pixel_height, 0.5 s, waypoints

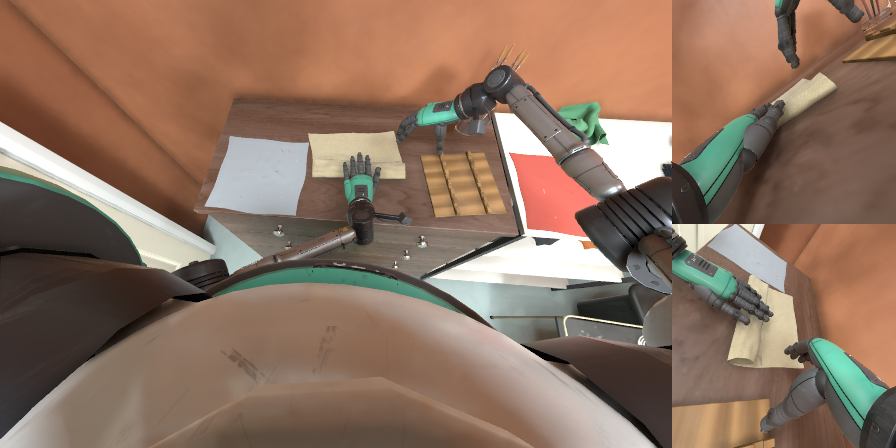R 236 506 455, 2 100 -1, -91 2 41, 96, tips 15 -12 123, 21 106 124, 4 106 126, -13 107 122, -28 104 102. L 80 603 359, 4 91 41, 0 41 -91, 30, tips 55 -104 74, 27 -144 97, 4 -154 102, -17 -143 100, -40 -122 86. Base. Head 9 66. Camera 720, 0 92 38, 100 0 0

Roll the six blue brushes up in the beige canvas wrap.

R418143214t500500500i500500500m500500500r500500500l500500501 L361188116499500500499t500500500i500500499m500500500r500497494l500500499 B500500500 E499500
